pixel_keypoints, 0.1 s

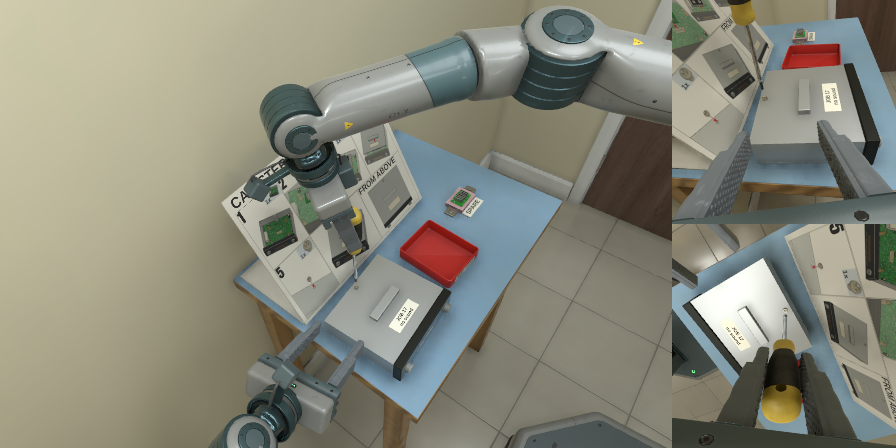R 22 17 757, 29 55 79, -30 -73 62, 32. L 0 195 767, 44 -32 84, 88 32 -34, 70. Base. Camera 815, -7 -64 -77

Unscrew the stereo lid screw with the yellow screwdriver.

R491432521507525508516497497 L463735500523687500476655500 B500500500
